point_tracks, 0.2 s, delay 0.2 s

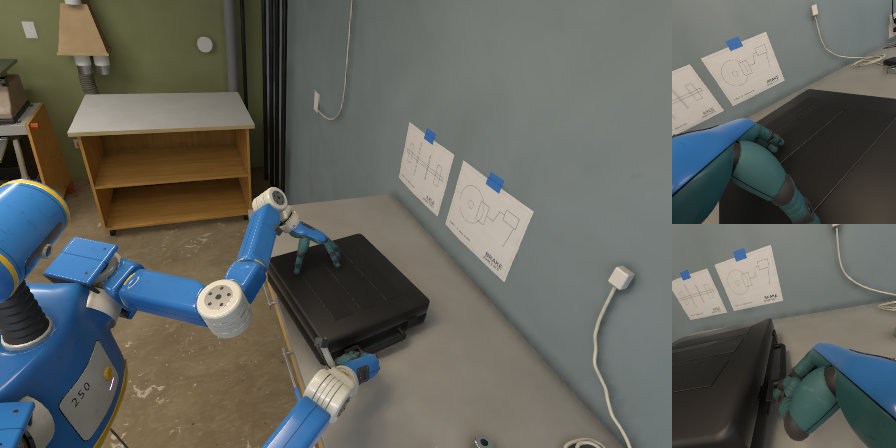R 37 311 957, -25 6 97, 97 1 25, 0, tips 21 44 80, 17 48 125, 6 44 75. L -53 119 1139, 9 96 28, -96 16 -24, 96, tips 17 11 122, 21 -106 124, 4 -105 125. Base. Camera 829, 8 -83 -55
0: (367.5, 369.3, 0.841)
1: (346.8, 354.9, 0.955)
2: (354.9, 354.3, 0.960)
3: (0.021, 0.044, 0.080)
4: (0.017, 0.048, 0.125)
5: (0.006, 0.044, 0.075)
10: (311.5, 224.7, 1.106)
11: (295.8, 269.3, 1.125)
12: (335.8, 261.6, 1.153)
13: (0.017, 0.011, 0.122)
14: (0.021, -0.106, 0.124)
15: (0.004, -0.105, 0.125)
base: (0.000, 0.000, 0.000)

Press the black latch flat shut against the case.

0: (364.7, 359.4, 0.854)
1: (344.5, 346.5, 0.967)
2: (352.5, 345.9, 0.972)
3: (0.022, 0.045, 0.081)
4: (0.017, 0.047, 0.124)
10: (313.9, 230.5, 1.120)
11: (297.2, 274.4, 1.136)
12: (336.7, 267.6, 1.167)
13: (0.014, 0.007, 0.123)
15: (0.001, -0.107, 0.126)
